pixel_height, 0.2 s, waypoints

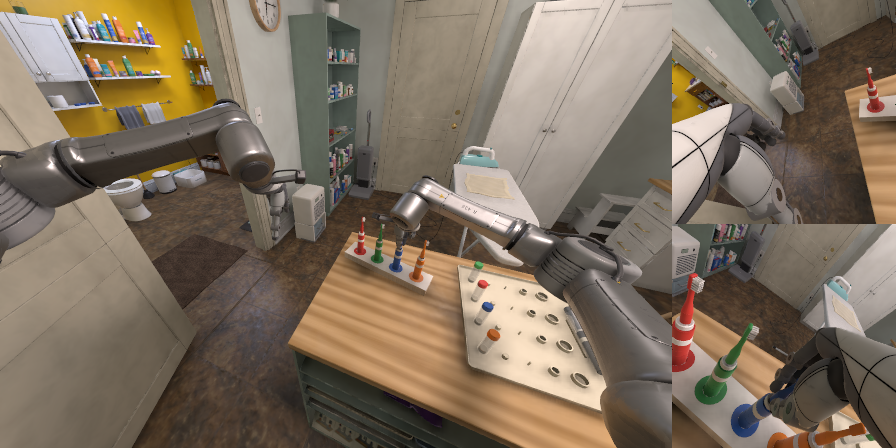R 228 509 612, 2 100 4, 45 -4 89, 6, tips 17 38 134, 26 59 135, 7 62 135, -11 47 60. L -142 324 483, 0 100 0, 8 0 -100, 104, tips 9 10 133, 25 -112 135, 6 -113 135, -11 -113 131. Base. Camera 662, 0 57 82, 100 0 0

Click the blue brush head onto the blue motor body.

R399242154501501500507t499495500i500506500m500506500r500500500 L280219337500500500500 B500500500
